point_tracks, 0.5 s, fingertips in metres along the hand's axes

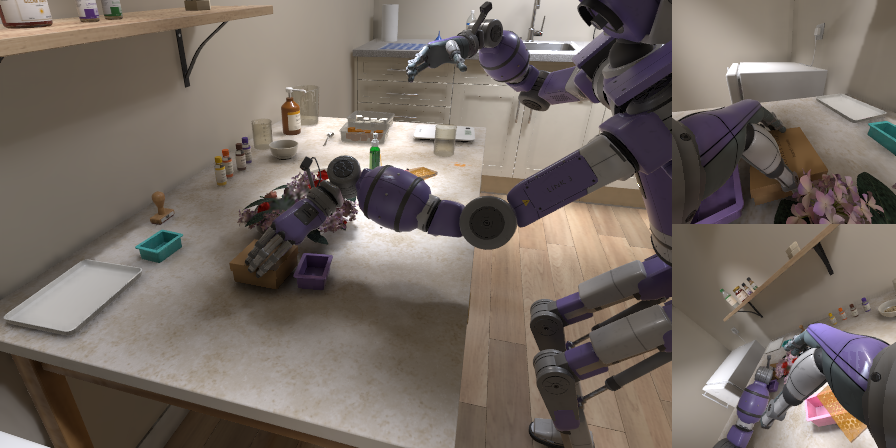R 234 -362 1063, -22 73 -64, -96 -7 26, 96, tips 15 -12 123, 21 106 124, 4 106 125, -13 107 122. L -143 56 915, -60 67 43, 34 -28 90, 90, tips 14 6 125, 21 -93 127, 4 -106 125, -13 -105 122. Camera 526, -2 -88 -47
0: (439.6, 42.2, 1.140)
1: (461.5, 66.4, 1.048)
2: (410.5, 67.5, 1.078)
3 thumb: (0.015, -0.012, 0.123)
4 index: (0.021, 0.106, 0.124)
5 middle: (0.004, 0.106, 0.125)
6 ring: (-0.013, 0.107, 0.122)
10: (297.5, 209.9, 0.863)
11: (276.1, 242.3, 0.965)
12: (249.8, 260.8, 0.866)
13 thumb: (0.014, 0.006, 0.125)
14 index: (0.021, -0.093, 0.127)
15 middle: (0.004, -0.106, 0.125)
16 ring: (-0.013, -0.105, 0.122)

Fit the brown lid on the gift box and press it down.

0: (439.5, 42.3, 1.140)
1: (461.4, 66.5, 1.048)
2: (410.4, 67.6, 1.078)
10: (297.5, 212.8, 0.866)
11: (274.7, 245.9, 0.961)
12: (251.7, 262.3, 0.874)
13 thumb: (0.014, 0.005, 0.125)
15 middle: (0.004, -0.105, 0.125)
